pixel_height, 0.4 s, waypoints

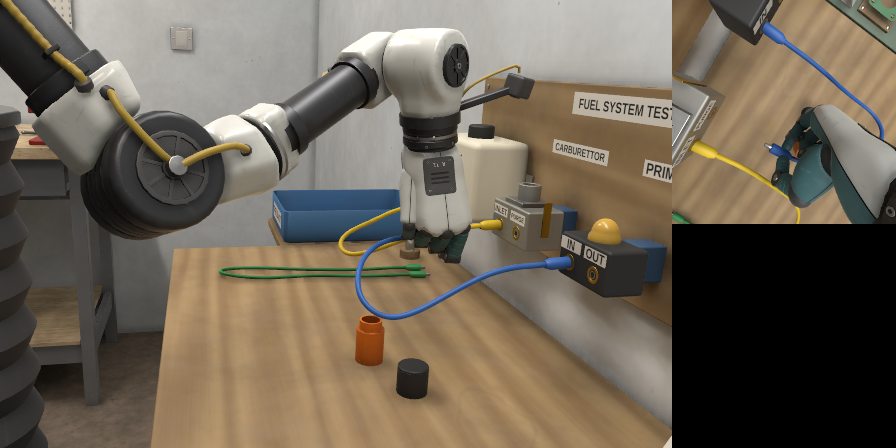R 132 207 735, 1 72 70, 17 68 -71, 1, tips 18 36 105, 18 57 107, 7 45 62, -10 42 56, -22 42 50. Base. Camera 368, 1 25 97, 100 -3 0

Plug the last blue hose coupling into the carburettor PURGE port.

R442238163503508501499t502515491i503485490m500500500r500499501l500500500 B500500500
